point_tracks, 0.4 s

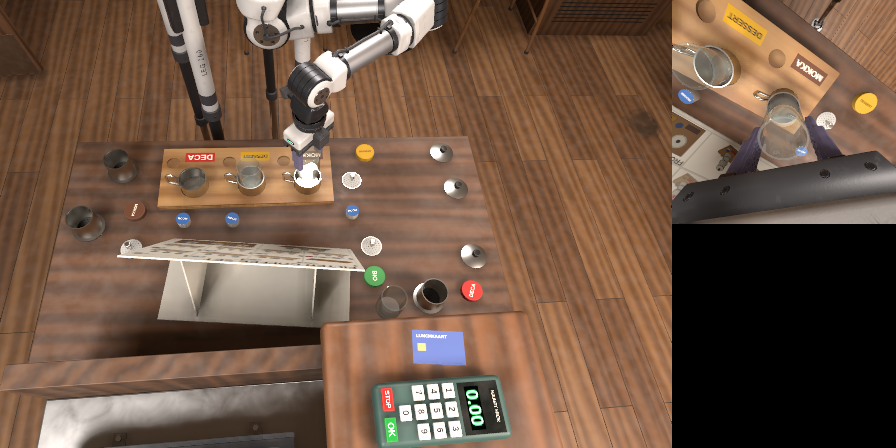R -63 -157 1009, -7 45 89, 65 -66 38, 58. Base. Camera 973, 7 -44 -89
0: (308.3, 120.9, 0.902)
1: (296.2, 165.3, 0.994)
2: (318.8, 145.2, 1.024)
base: (0.000, 0.000, 0.000)

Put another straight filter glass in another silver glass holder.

0: (308.2, 123.6, 0.910)
1: (296.8, 166.8, 1.003)
2: (317.9, 148.1, 1.030)
